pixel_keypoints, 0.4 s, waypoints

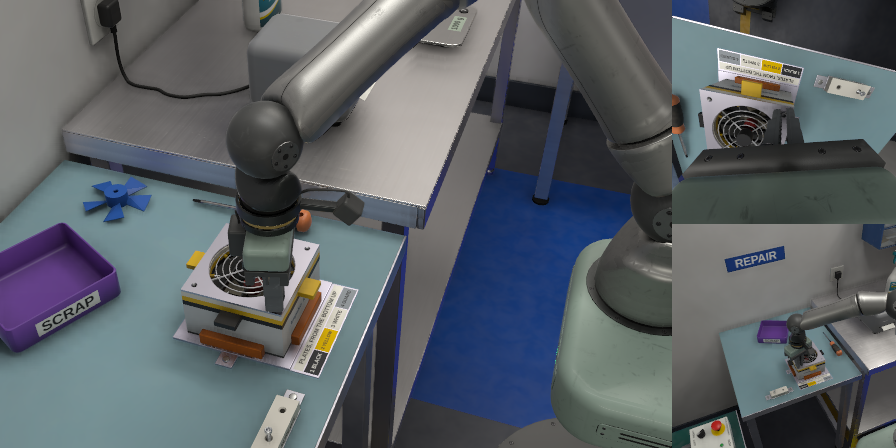R -72 85 963, 0 76 65, -3 65 -76, 7. Base. Camera 1586, 0 -76 -65

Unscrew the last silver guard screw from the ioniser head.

R433491500437599497439617502 B500500500
